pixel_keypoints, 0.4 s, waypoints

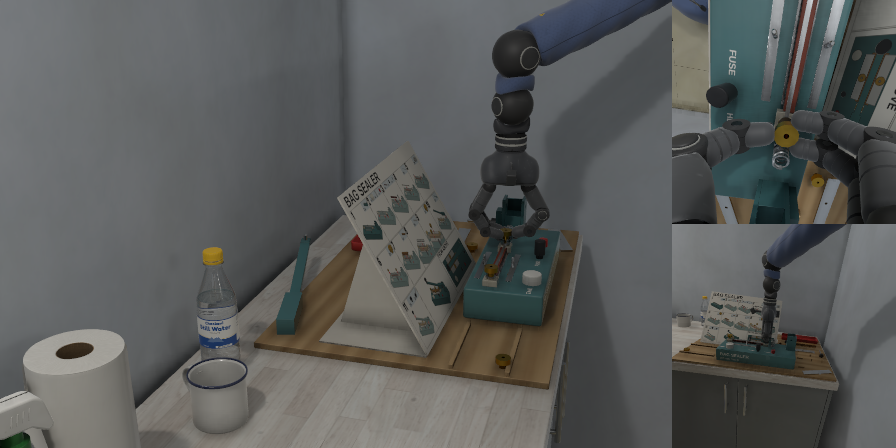R 340 25 1630, 2 95 31, -97 -5 22, 14, tips 0 -20 158, 15 16 160, -15 17 160. Base. Camera 657, -3 -95 -32

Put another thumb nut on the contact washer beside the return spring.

R671435501675523502661521501i500500500m500499500 B500500500
